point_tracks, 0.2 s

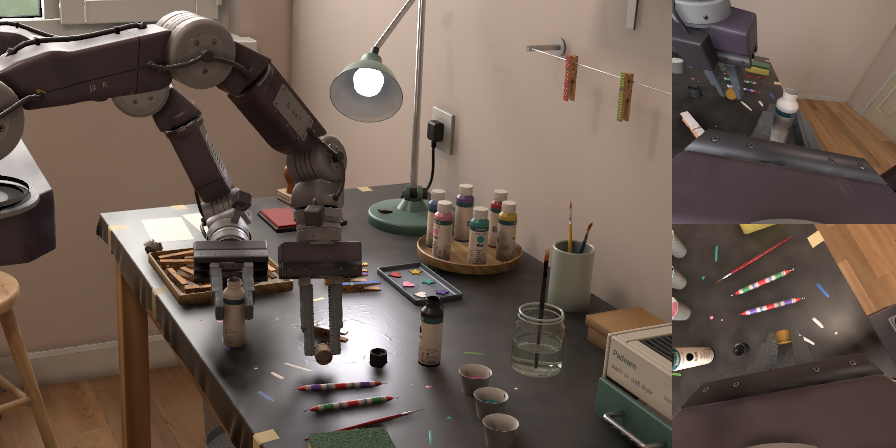R -19 169 1546, 3 99 -13, -98 1 -18, 24. L -145 121 1599, 12 54 -84, -99 1 -14, 30. Camera 699, 3 -94 -33
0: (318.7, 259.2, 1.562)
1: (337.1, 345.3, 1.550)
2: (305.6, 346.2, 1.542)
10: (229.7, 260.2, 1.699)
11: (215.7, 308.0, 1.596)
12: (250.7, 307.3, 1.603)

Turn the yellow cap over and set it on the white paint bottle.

0: (315.1, 233.3, 1.531)
1: (324.4, 320.0, 1.547)
2: (297.8, 320.2, 1.534)
10: (229.5, 260.3, 1.699)
11: (217.1, 308.1, 1.596)
12: (249.2, 307.4, 1.602)
